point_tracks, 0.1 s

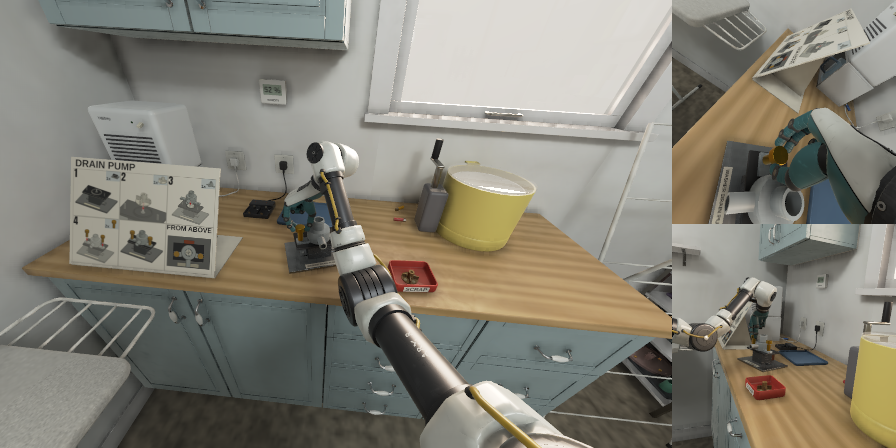R -103 7 670, -5 83 56, -99 -10 7, 23, tips 15 26 125, 24 65 125, 6 63 125, -10 40 66, -21 39 60. Base. Head -32 28. Camera 504, 5 -83 -55
0: (297.1, 187.0, 0.603)
1: (306.3, 226.1, 0.669)
2: (291.7, 224.6, 0.671)
3: (0.015, 0.026, 0.125)
4: (0.024, 0.065, 0.125)
5: (0.006, 0.063, 0.125)
6: (-0.010, 0.040, 0.066)
7: (-0.021, 0.039, 0.060)
base: (0.000, 0.000, 0.000)
head: (-0.557, 0.494)

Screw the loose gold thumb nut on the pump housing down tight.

0: (297.5, 187.0, 0.603)
1: (302.9, 226.6, 0.666)
2: (295.2, 224.2, 0.674)
3: (0.016, 0.045, 0.120)
4: (0.023, 0.059, 0.123)
5: (0.006, 0.058, 0.123)
6: (-0.010, 0.040, 0.063)
7: (-0.020, 0.039, 0.057)
